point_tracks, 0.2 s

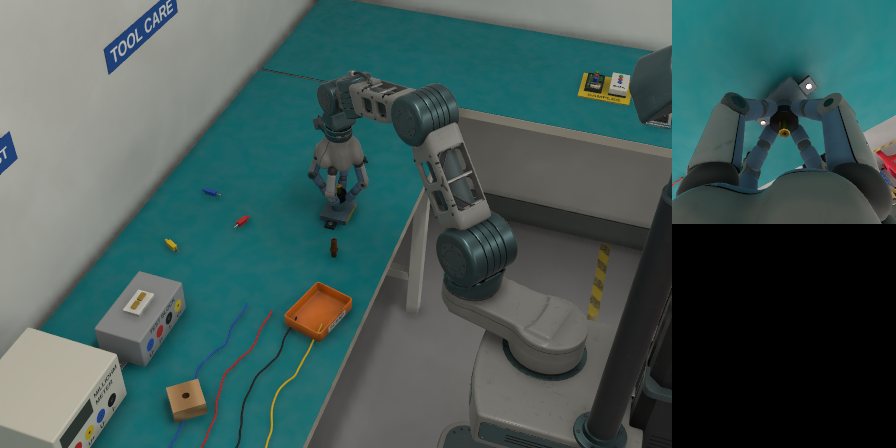R 5 -72 1941, 0 76 65, 96 19 -22, 32, tips 0 -25 157, 26 0 158, 0 26 158, -25 0 157. Camera 1275, 0 -76 -65
0: (337.5, 149.1, 1.862)
1: (326.5, 189.6, 1.946)
2: (348.3, 193.7, 1.935)
3: (0.000, -0.025, 0.157)
4: (0.026, 0.000, 0.158)
5: (0.000, 0.026, 0.158)
6: (-0.025, 0.000, 0.157)

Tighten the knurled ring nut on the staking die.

0: (337.5, 149.1, 1.862)
1: (325.4, 188.4, 1.950)
2: (349.4, 194.9, 1.932)
3: (0.000, -0.030, 0.157)
4: (0.031, 0.000, 0.158)
5: (0.000, 0.031, 0.158)
6: (-0.030, 0.000, 0.157)
